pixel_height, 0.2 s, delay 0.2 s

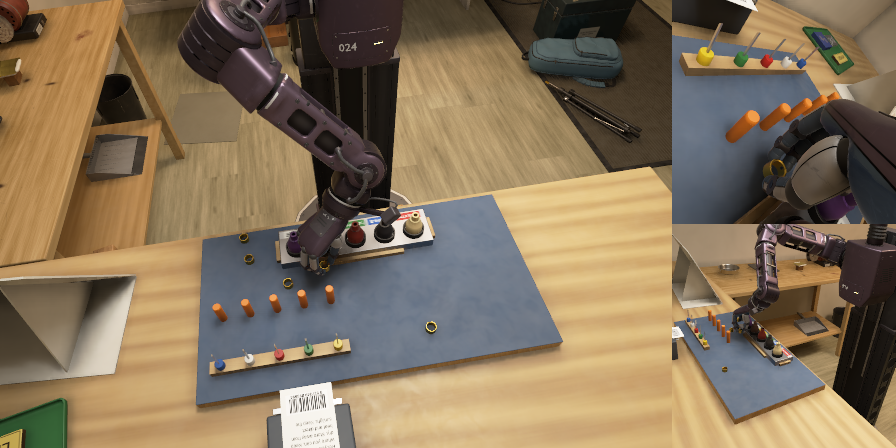R -59 654 389, -2 100 -1, -79 -2 -62, 10, tips 12 27 104, 20 50 105, 5 50 105, -8 33 51, -17 33 45. Base. Camera 719, -5 81 59, 100 6 0

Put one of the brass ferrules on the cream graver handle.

R359232114500480500490t501512497i499494498m500494498r500501497l500501498 B500500500
